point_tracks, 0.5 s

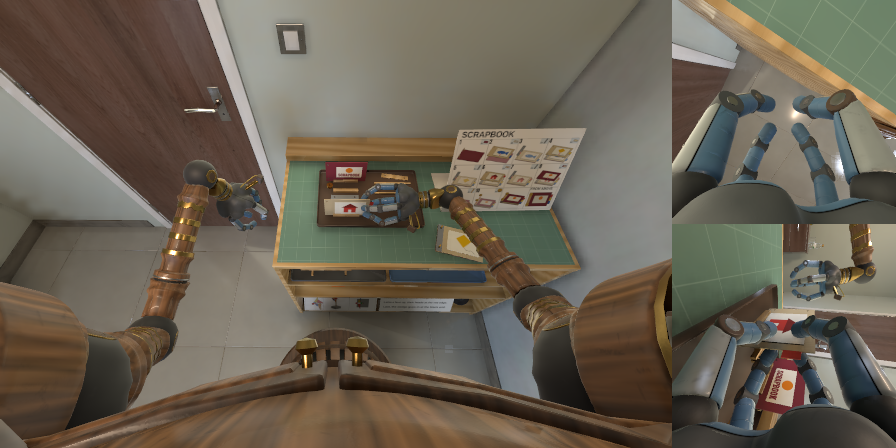R 109 -63 930, -98 10 18, -14 -96 -26, 34, tips 0 -27 179, 27 0 178, 0 26 179, -26 0 178. L -296 -32 956, 24 35 90, 94 13 -31, 40, tips 0 30 179, 30 0 179, 0 -29 179, -30 0 179. Base. Camera 848, 0 -50 -87
0: (399.8, 201.5, 0.909)
1: (366.3, 212.5, 0.937)
2: (364.6, 198.0, 0.923)
3: (0.000, -0.027, 0.179)
4: (0.027, 0.000, 0.178)
5: (0.000, 0.026, 0.179)
6: (-0.026, 0.000, 0.178)
10: (235.2, 200.2, 0.848)
11: (261.5, 215.3, 0.947)
12: (247.7, 213.3, 0.965)
13: (0.000, 0.030, 0.179)
14: (0.030, 0.000, 0.179)
15: (0.000, -0.029, 0.179)
16: (-0.030, 0.000, 0.179)
base: (0.000, 0.000, 0.000)

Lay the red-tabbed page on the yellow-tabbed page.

0: (399.5, 201.6, 0.910)
1: (365.9, 211.3, 0.937)
2: (364.5, 199.4, 0.926)
3: (0.000, -0.022, 0.179)
4: (0.023, 0.000, 0.178)
5: (0.000, 0.021, 0.179)
6: (-0.022, 0.000, 0.178)
10: (235.3, 200.3, 0.848)
11: (261.6, 215.3, 0.947)
12: (247.7, 213.3, 0.966)
15: (0.000, -0.030, 0.179)
